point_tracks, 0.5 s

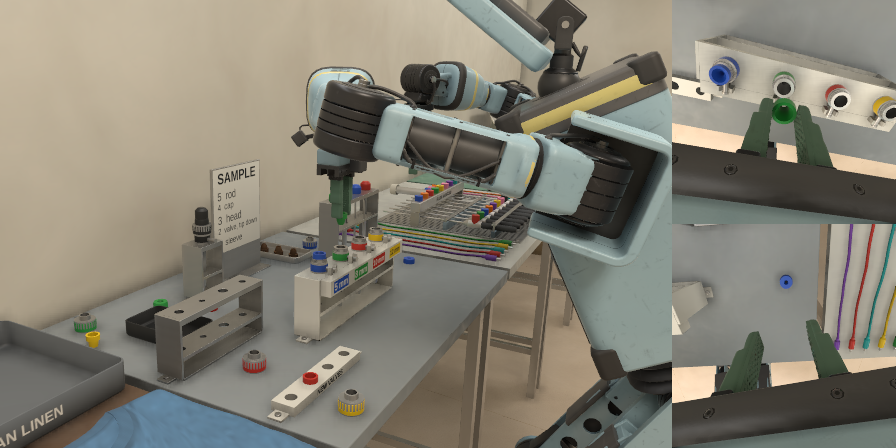R 192 -136 1537, -2 97 25, 33 -23 91, 44. L 10 -27 1212, -2 97 25, 47 -21 86, 23. Base. Camera 501, 2 -97 -26
0: (417.2, 116.2, 1.507)
1: (411.7, 168.6, 1.508)
2: (417.5, 164.5, 1.567)
10: (341.3, 145.9, 1.182)
11: (345.4, 206.8, 1.230)
12: (334.8, 211.2, 1.193)
base: (0.000, 0.000, 0.000)

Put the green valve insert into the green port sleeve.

0: (417.3, 116.2, 1.506)
1: (411.7, 168.6, 1.507)
2: (417.5, 164.5, 1.566)
10: (341.3, 152.8, 1.184)
11: (344.7, 213.5, 1.230)
12: (335.3, 217.7, 1.198)
